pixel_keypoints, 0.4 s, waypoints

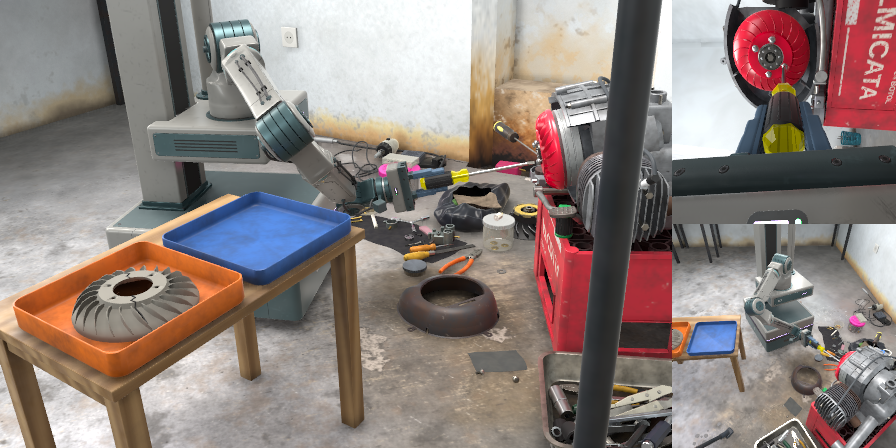R 248 -104 1681, 96 -17 -21, 24 91 34, 31. Base. Camera 952, -6 -91 -42

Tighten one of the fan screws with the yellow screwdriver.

R555447500603423513605443488 B500500500
